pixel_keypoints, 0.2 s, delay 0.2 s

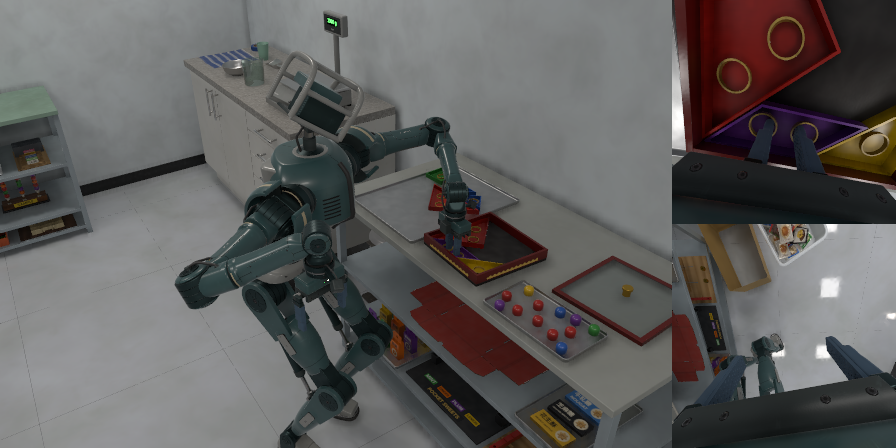R -32 208 1399, 4 86 51, -75 37 -55, 110. L 377 81 1940, 5 85 52, 46 45 -77, 28. Base. Camera 1118, -5 -85 -52

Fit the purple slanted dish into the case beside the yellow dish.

R483569500 L617488500620543497610529503 B500500500
